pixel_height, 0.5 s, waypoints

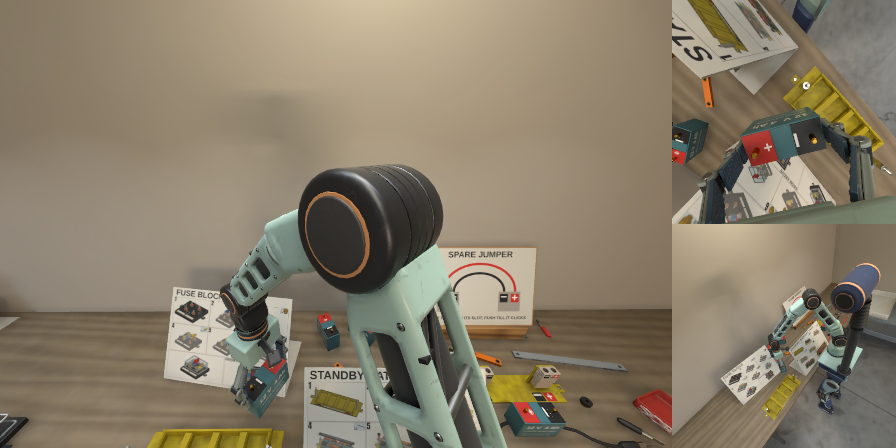R -177 594 331, 0 100 0, -49 0 -87, 109. Base. Camera 798, 0 44 90, 100 0 0

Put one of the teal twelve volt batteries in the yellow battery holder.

R214419196499452501488 B500500500
